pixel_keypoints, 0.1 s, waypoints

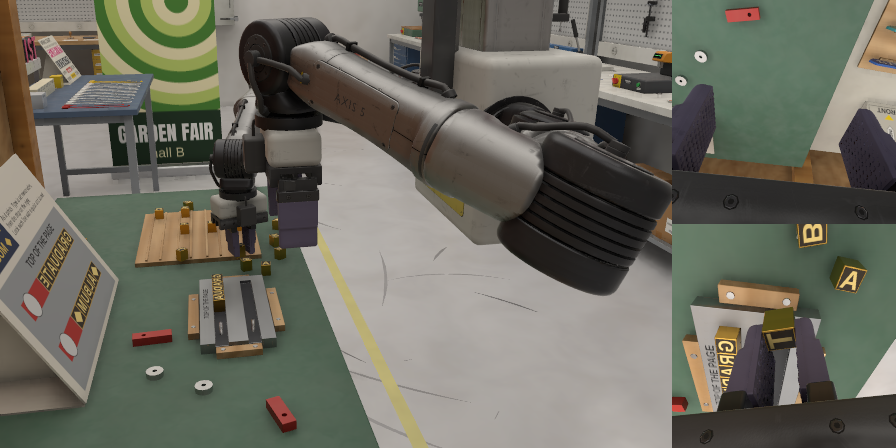R -181 43 1285, 0 94 35, 87 -17 46, 19. L -48 -6 731, 0 94 34, 19 33 -92, 94. Base. Camera 551, 0 -94 -34

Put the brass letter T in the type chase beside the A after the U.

R389468423383565428400561421 L452327500462518500448467500 B501500500
